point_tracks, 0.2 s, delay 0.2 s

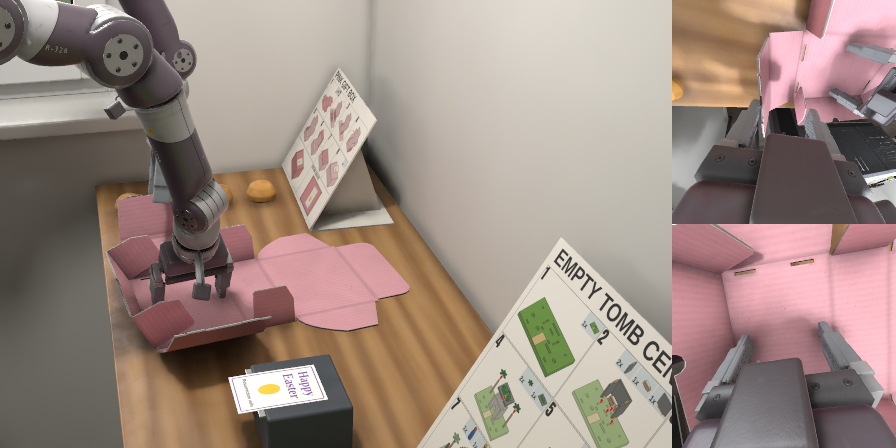R -235 112 1519, -19 63 76, 91 -18 37, 94. L -297 -55 1599, -13 97 20, 28 22 -93, 66. Base. Camera 1673, 1 -89 -46
0: (193.6, 247.6, 1.429)
1: (153.2, 300.6, 1.498)
2: (222.1, 285.8, 1.541)
10: (164.9, 119.7, 1.575)
11: (161.1, 195.6, 1.559)
12: (155.8, 185.8, 1.639)
base: (0.000, 0.000, 0.000)

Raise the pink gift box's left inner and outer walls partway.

0: (193.0, 252.0, 1.432)
1: (152.6, 304.8, 1.502)
2: (221.3, 289.9, 1.544)
10: (170.4, 128.4, 1.501)
11: (168.7, 206.4, 1.517)
12: (163.7, 191.9, 1.574)
